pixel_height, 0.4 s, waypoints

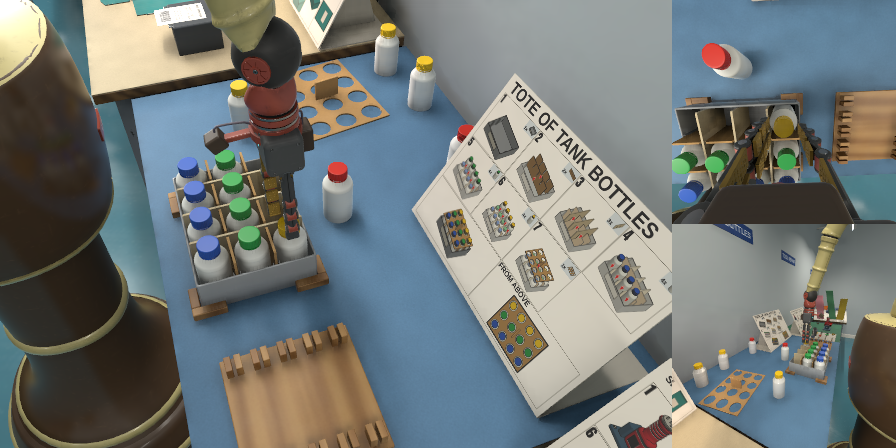R -78 640 587, 2 100 -1, 33 -1 -95, 45. Base. Camera 777, 0 75 66, 100 0 0

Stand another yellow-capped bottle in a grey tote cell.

R309169169500500500505 B500500500
